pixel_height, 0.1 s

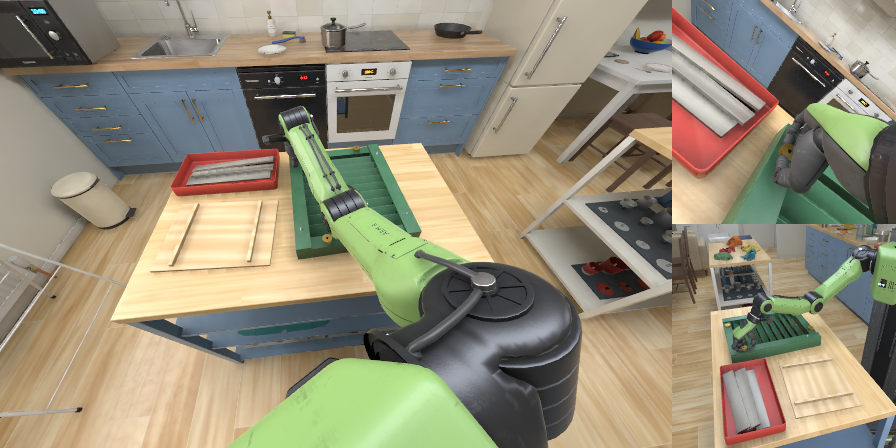R -147 489 657, 0 100 0, -27 0 96, 8, tips 18 31 107, 19 63 109, 6 45 74, -10 41 67. Base. Head -35 52. Camera 540, 0 79 62, 100 0 0

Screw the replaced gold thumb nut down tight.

R294161052500501500505t500496500i499504500m500500500r500500499 E500500
